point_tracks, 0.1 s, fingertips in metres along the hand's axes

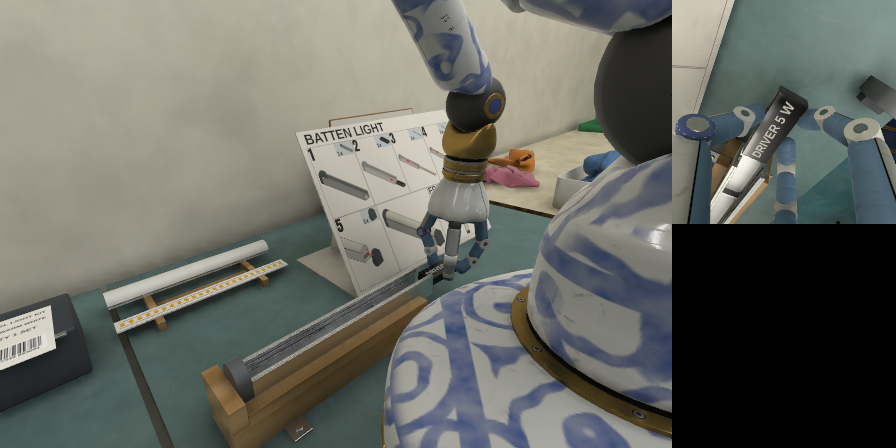R 183 68 578, -1 91 41, 63 32 -70, 30, tips 0 -27 147, 16 13 145, -17 13 145. Base. Camera 351, -5 -92 -38
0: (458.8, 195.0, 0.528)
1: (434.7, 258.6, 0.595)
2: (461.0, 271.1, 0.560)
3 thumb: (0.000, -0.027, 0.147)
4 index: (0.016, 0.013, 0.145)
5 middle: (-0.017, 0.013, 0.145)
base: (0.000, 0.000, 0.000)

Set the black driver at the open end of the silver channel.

0: (457.3, 197.9, 0.526)
1: (437.1, 263.2, 0.588)
2: (455.5, 272.1, 0.564)
3 thumb: (0.000, -0.018, 0.144)
4 index: (0.013, 0.008, 0.143)
5 middle: (-0.015, 0.008, 0.143)
